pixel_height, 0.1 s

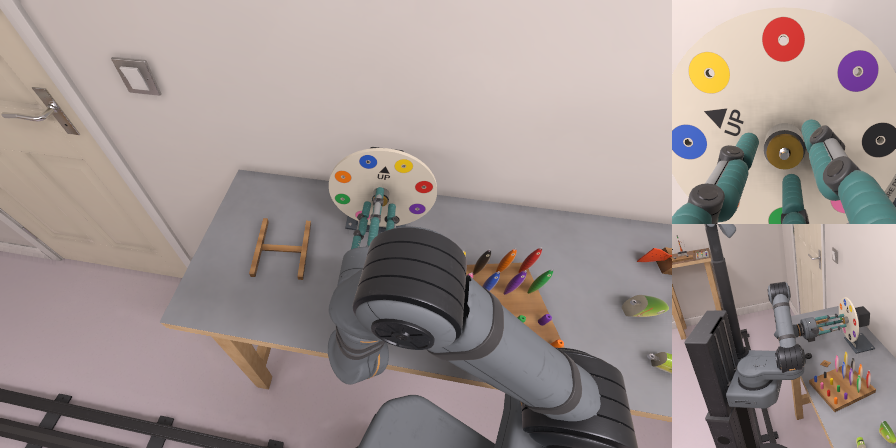R 88 504 437, 19 0 98, 89 43 -17, 43. Base. Camera 669, 0 79 61, 100 0 0

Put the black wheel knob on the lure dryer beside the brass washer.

R378208165 B500500500
